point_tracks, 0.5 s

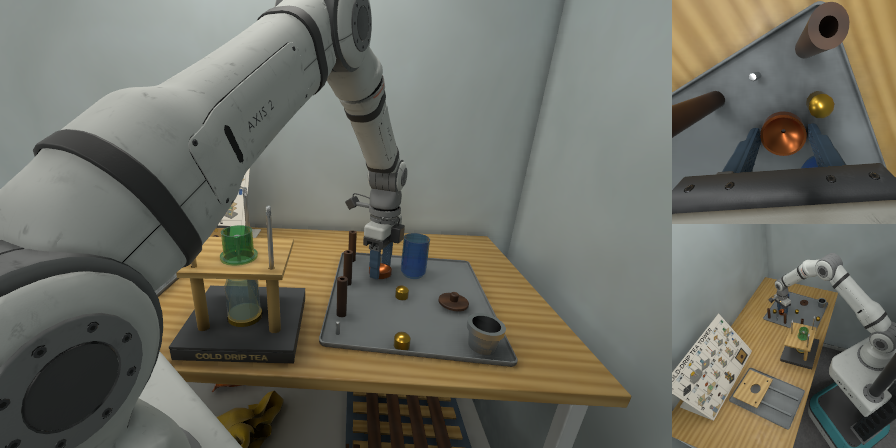R 106 103 808, -2 93 36, 51 -30 80, 58. Base. Camera 414, 2 -93 -37
0: (383.1, 219.0, 0.764)
1: (372.7, 273.1, 0.777)
2: (386.0, 259.8, 0.839)
base: (0.000, 0.000, 0.000)

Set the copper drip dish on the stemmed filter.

0: (383.3, 217.1, 0.762)
1: (374.1, 270.1, 0.780)
2: (385.0, 259.3, 0.831)
